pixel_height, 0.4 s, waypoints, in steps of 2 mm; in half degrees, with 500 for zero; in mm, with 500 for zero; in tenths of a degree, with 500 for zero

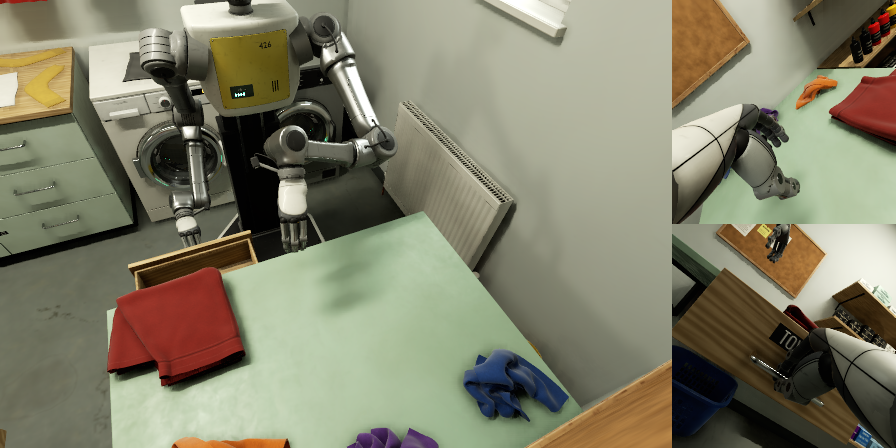R -435 1072 774, 28 71 -65, 28 -71 -65, 0, tips 18 46 133, 25 56 135, 6 54 135, -11 61 131. L -84 725 587, 2 99 -14, -15 14 98, 59, tips 12 -13 134, 25 -88 135, 7 -89 135, -11 -89 131. Base. Camera 1748, 3 75 66, 100 -5 0

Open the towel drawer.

R198247339500500500500t503535480i494476488m500490494r499494498 L289236512500500500501t500500500i500500500m500500500r500500500 B500500500
